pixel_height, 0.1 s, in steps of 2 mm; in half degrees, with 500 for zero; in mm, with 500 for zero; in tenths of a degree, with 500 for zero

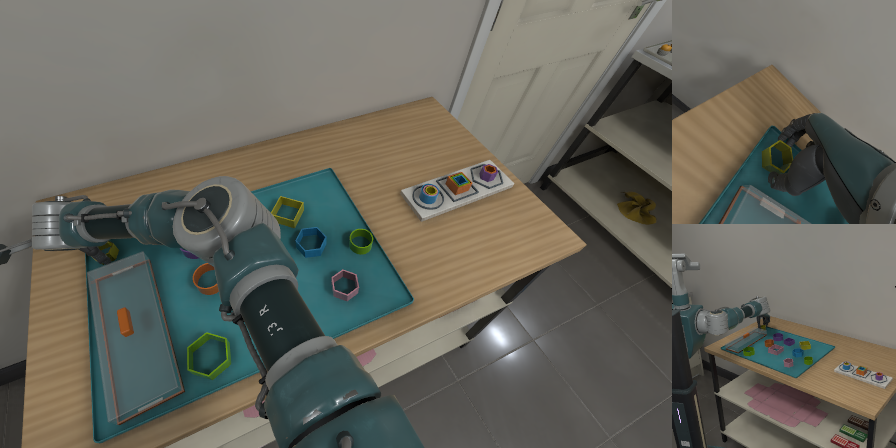R -480 642 401, 0 100 1, -53 -1 85, 46, tips 15 16 125, 24 78 126, 6 77 126, -10 40 66, -22 39 59. Base. Camera 1493, 2 80 60, 100 -3 0

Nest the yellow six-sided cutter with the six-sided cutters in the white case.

R101247426500500500492t500504500i500494500m500494500r500500500l500500500 B500500500
